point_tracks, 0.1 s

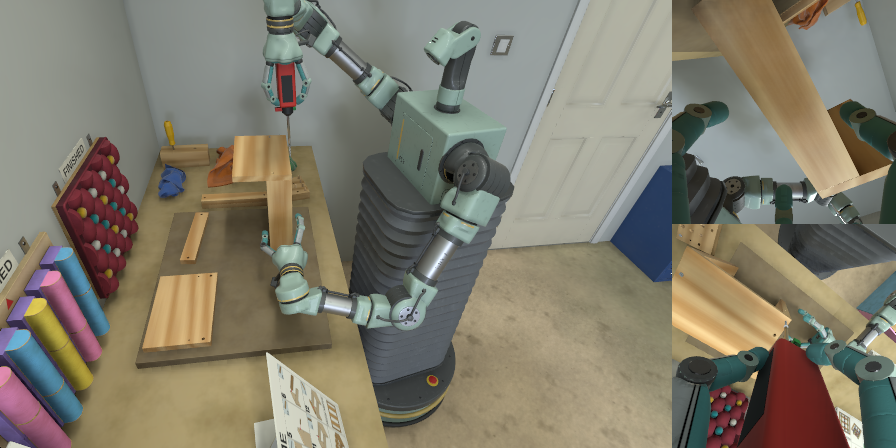R -123 -312 961, 0 78 63, 27 60 -75, 38, tips 0 -23 146, 26 15 146, -25 13 146. L -140 27 1123, -17 -63 76, -98 6 -17, 108, tips 0 62 147, 53 -31 147, -54 -31 147. Base. Camera 900, 6 -78 -63
0: (280.9, 44.5, 0.885)
1: (283.1, 92.3, 0.982)
2: (287.2, 100.7, 0.939)
3: (0.000, -0.023, 0.146)
4: (0.026, 0.015, 0.146)
5: (-0.025, 0.013, 0.146)
10: (289.5, 261.6, 1.032)
11: (263.9, 233.7, 1.112)
12: (308.4, 231.0, 1.134)
13: (0.000, 0.062, 0.147)
14: (0.053, -0.031, 0.147)
15: (-0.054, -0.031, 0.147)
base: (0.000, 0.000, 0.000)

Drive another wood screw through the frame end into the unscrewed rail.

0: (266.2, 46.6, 0.869)
1: (268.8, 95.3, 0.962)
2: (269.7, 102.4, 0.929)
3: (0.000, 0.014, 0.122)
4: (-0.019, -0.011, 0.110)
5: (0.019, -0.011, 0.111)
10: (288.9, 259.0, 1.040)
11: (263.4, 231.5, 1.120)
12: (307.8, 228.9, 1.142)
14: (0.054, -0.031, 0.147)
